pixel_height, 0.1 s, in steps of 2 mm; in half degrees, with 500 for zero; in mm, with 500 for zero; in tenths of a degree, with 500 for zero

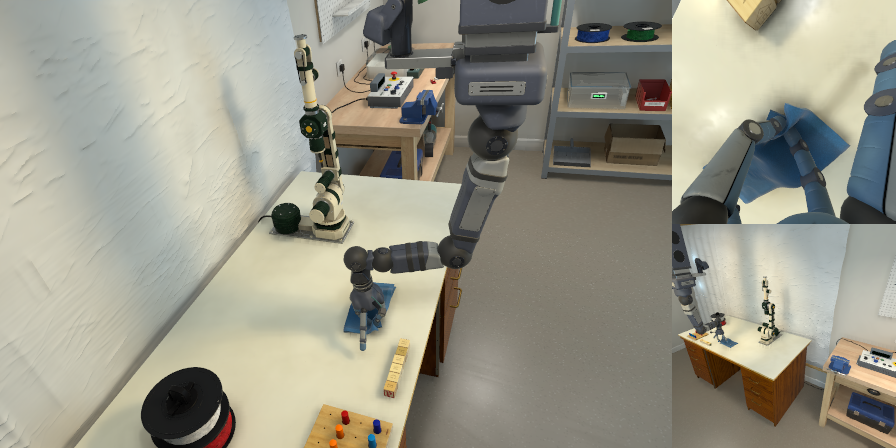R -14 1085 1013, 11 99 -1, -95 11 30, 2, tips 0 -8 149, 115 0 129, 0 10 149, -115 0 129. Base. Camera 1894, -7 57 82, 99 12 0

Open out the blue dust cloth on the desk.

R371318409501500508498t500514493i494500505m500483490r506500505 B500500500
